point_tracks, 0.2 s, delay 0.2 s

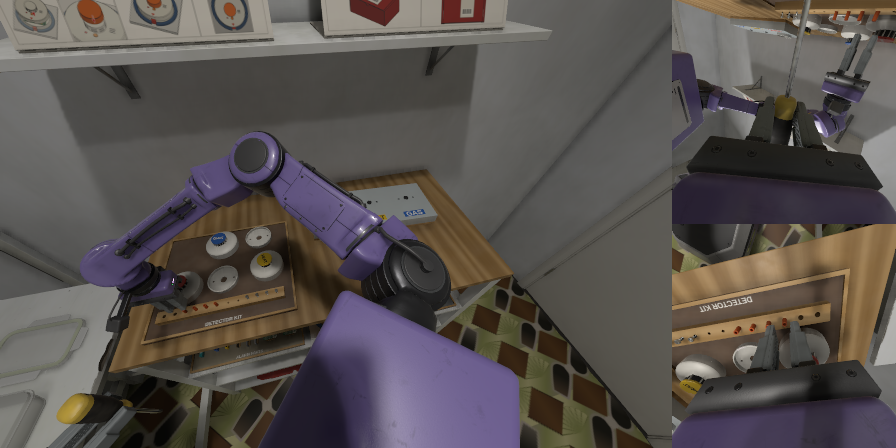R -409 207 573, 1 66 75, -97 17 -14, 20. L -344 289 349, 46 -63 63, -89 -34 30, 29. Base. Head -62 49. Camera 647, 0 -66 -75
0: (144.6, 282.4, 0.483)
1: (183.4, 302.0, 0.576)
2: (166.7, 305.5, 0.570)
10: (8.6, 521.6, 0.274)
11: (105.0, 399.5, 0.356)
12: (123.4, 418.1, 0.341)
base: (0.000, 0.000, 0.000)
head: (-1.091, 0.856)

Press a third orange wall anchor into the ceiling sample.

0: (146.1, 282.7, 0.486)
1: (184.0, 302.2, 0.580)
2: (167.3, 305.7, 0.574)
10: (9.2, 520.9, 0.274)
11: (110.7, 404.3, 0.352)
12: (118.3, 412.0, 0.346)
